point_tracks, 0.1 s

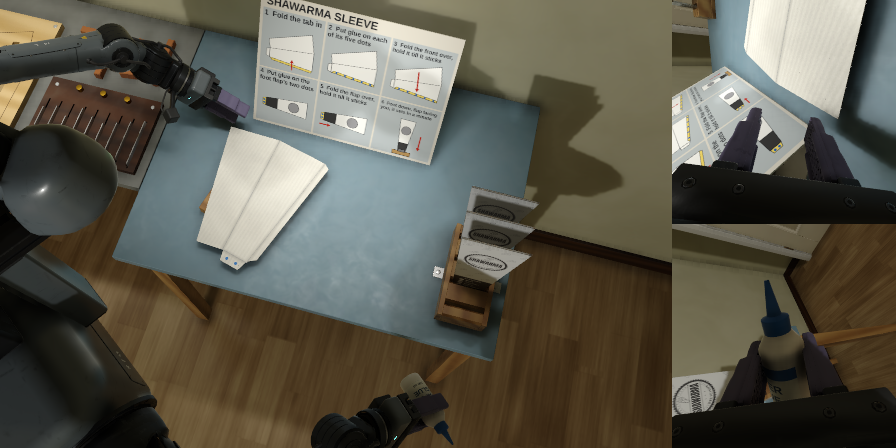R 171 329 1132, 80 -6 60, -36 74 56, 39. L -217 -245 1408, 78 40 47, -54 7 84, 46. Base. Camera 2091, 0 -35 -94
0: (380.2, 426.3, 1.060)
1: (439.3, 399.4, 1.115)
2: (424.3, 418.7, 1.148)
10: (187.6, 84.0, 1.351)
11: (230.3, 114.9, 1.436)
12: (242.7, 108.3, 1.380)
base: (0.000, 0.000, 0.000)

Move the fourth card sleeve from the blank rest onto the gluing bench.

0: (381.3, 426.9, 1.059)
1: (435.5, 406.3, 1.125)
2: (430.2, 413.2, 1.136)
10: (188.4, 84.5, 1.351)
11: (231.1, 115.4, 1.435)
12: (243.5, 108.8, 1.380)
base: (-0.003, 0.019, -0.016)
